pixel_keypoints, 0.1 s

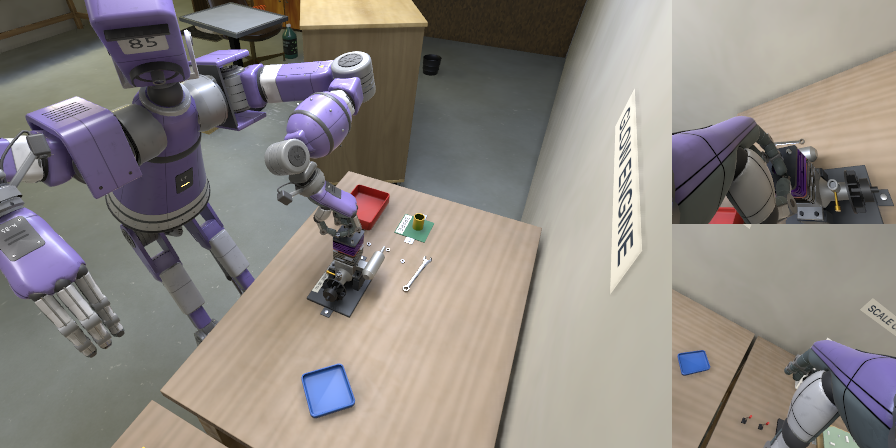R -309 102 499, 1 74 67, 79 41 -46, 96, tips 15 -12 123, 21 106 124, 4 106 125, -13 107 122. L 6 28 913, -1 75 67, -100 -3 2, 0, tips 18 -35 105, 19 -56 107, 7 -44 63, -10 -42 56. Base. Camera 796, -1 -74 -68

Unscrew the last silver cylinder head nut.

R202519500228589500277660500 L501456500497521497505516505t501492496i501509495m500500500r500500500 B500500500
